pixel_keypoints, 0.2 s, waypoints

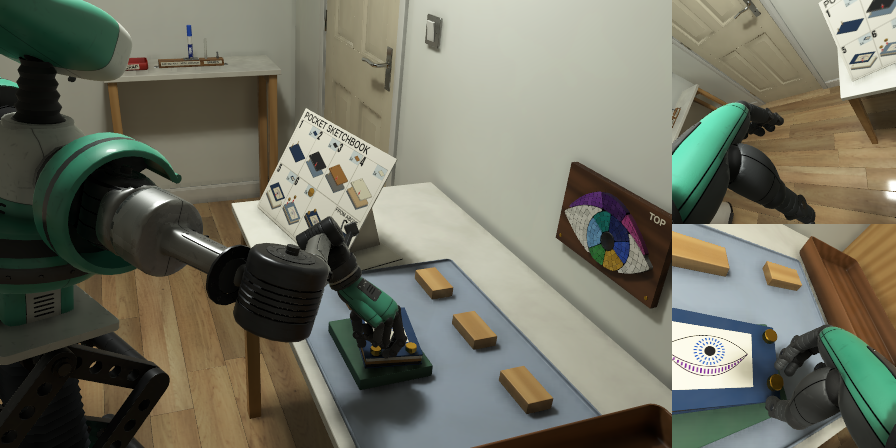R 69 212 1131, -4 89 46, 93 20 -32, 32, tips 15 23 124, 23 70 125, 6 70 125, -10 40 66, -21 39 60. L -563 -355 1508, -3 89 45, -69 31 -66, 96, tips 15 12 123, 21 -106 124, 4 -106 125, -13 -107 122, -28 -104 102. Base. Camera 771, 3 -89 -45

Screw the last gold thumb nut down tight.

R543593499521677493554681506t500500500i500500500m500499500r500500499l500500500 L254195500 B500500500
